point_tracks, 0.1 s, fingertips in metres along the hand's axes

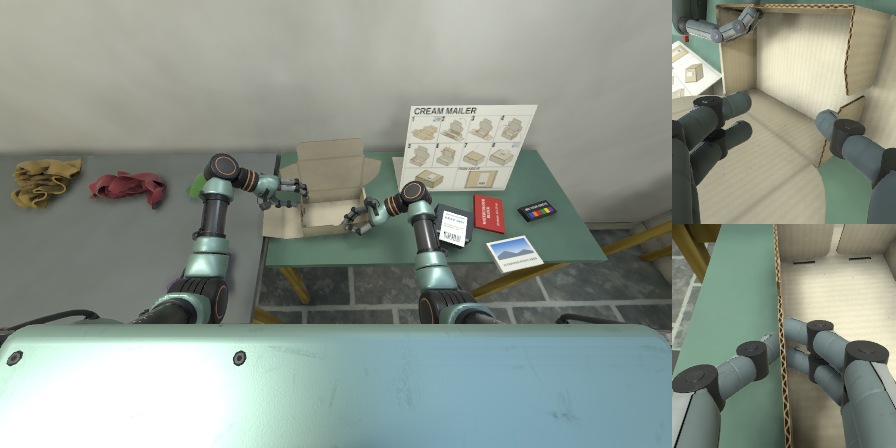R 40 3 749, -81 35 48, -8 -87 49, 0, tips 0 -8 144, 12 6 146, -12 6 146. L -119 -79 719, 74 24 63, -66 45 60, 45, tips 0 31 145, 12 -31 147, -12 -31 146. Base. Head 0 60. Camera 711, 0 -50 -87
0: (379.4, 210.6, 0.692)
1: (347.4, 226.6, 0.745)
2: (346.7, 221.4, 0.754)
3 thumb: (0.000, -0.008, 0.144)
4 index: (0.012, 0.006, 0.146)
5 middle: (-0.012, 0.006, 0.146)
10: (262.7, 185.4, 0.644)
11: (292.5, 203.4, 0.739)
12: (303.8, 192.8, 0.699)
13 thumb: (0.000, 0.031, 0.145)
14 index: (0.012, -0.031, 0.147)
15 middle: (-0.012, -0.031, 0.146)
base: (0.000, 0.000, 0.000)
head: (0.000, 1.047)

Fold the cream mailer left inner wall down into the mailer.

0: (379.1, 211.0, 0.693)
1: (347.2, 227.1, 0.746)
2: (346.6, 221.9, 0.756)
3 thumb: (0.000, 0.015, 0.131)
4 index: (0.012, -0.012, 0.137)
5 middle: (-0.012, -0.011, 0.137)
10: (247.8, 188.1, 0.645)
11: (280.3, 205.3, 0.738)
12: (290.4, 194.5, 0.697)
head: (0.000, 1.046)
